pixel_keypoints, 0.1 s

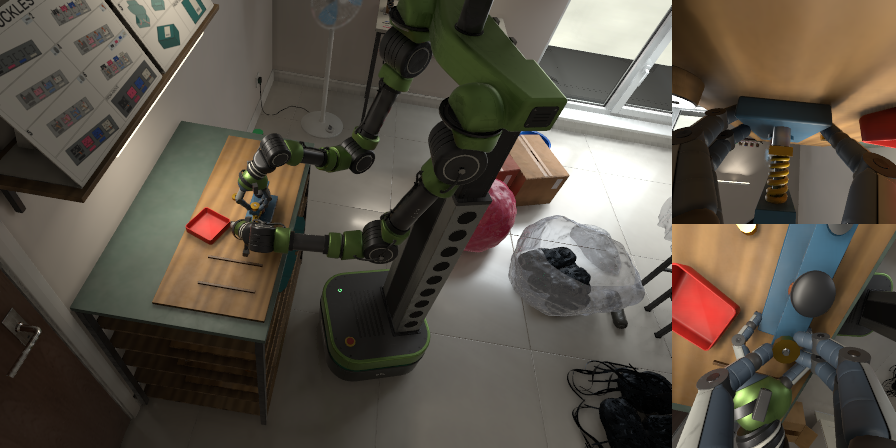R -266 -60 1413, -10 63 77, 94 -19 28, 20, tips 0 -19 145, 12 19 146, -12 18 146. L -277 7 1480, 3 -10 99, -99 -16 1, 80, tips 0 49 145, 12 -51 146, -12 -45 146. Base. Camera 2082, 11 -64 -76

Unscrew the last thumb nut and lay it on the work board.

R416432500411473499425469501t500498500i500502500m500502500 L411509502406500501431506502t500458490i500538494m500533493 B500500500
